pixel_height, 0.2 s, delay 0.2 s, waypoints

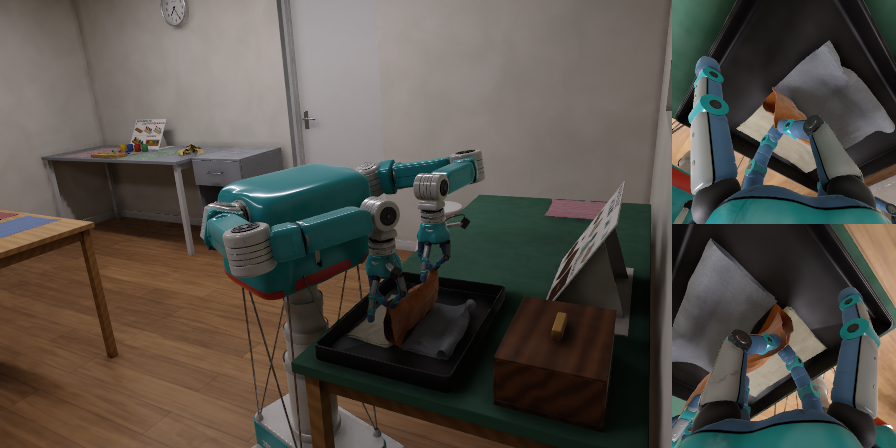R 76 525 1058, 3 100 -3, -84 4 54, 0, tips 0 -14 120, 75 0 122, 0 -1 118, -76 0 122. L 218 517 1231, 3 100 -2, 84 -3 -54, 0, tips 0 -1 118, 83 0 119, 0 -8 121, -76 0 122. Base. Camera 635, -2 29 96, 100 8 0

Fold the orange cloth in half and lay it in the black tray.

R386303109t500523483i500500500m500471468r500500500 L434270110500500499501t500480482i500500500m500535464r500500500 B500500501
